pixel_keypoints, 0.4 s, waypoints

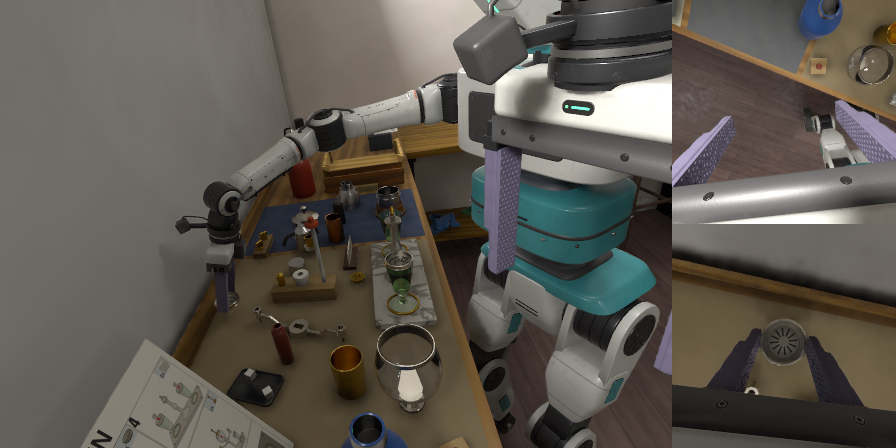R -260 175 928, -10 88 47, -2 -47 88, 58. L 186 56 306, 16 87 47, -46 -36 81, 128. Base. Camera 1430, -16 -87 -47

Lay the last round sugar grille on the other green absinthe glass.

R377501450373581462387554456 L758386500 B500500500
